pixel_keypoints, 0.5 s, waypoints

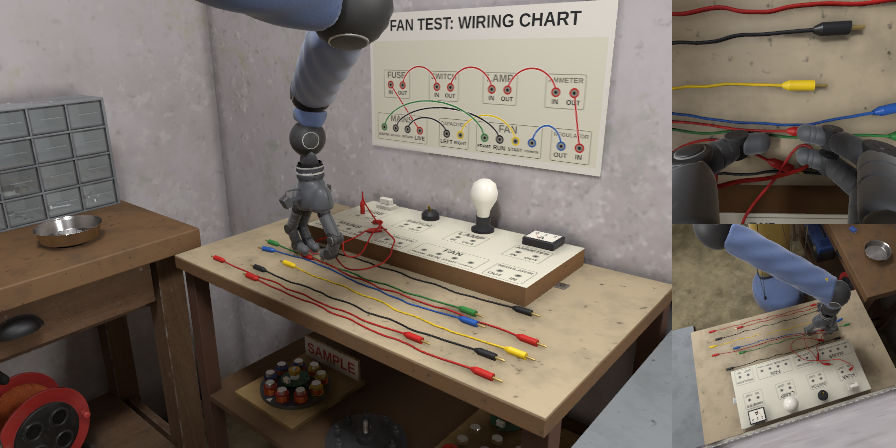R -43 70 1312, 6 95 30, -65 -19 74, 29, tips 0 -27 159, 15 24 158, -15 26 160. Base. Camera 496, -4 -95 -32

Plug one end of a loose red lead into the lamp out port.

R470476493482558491467548495i500504504m500501500 B500500500
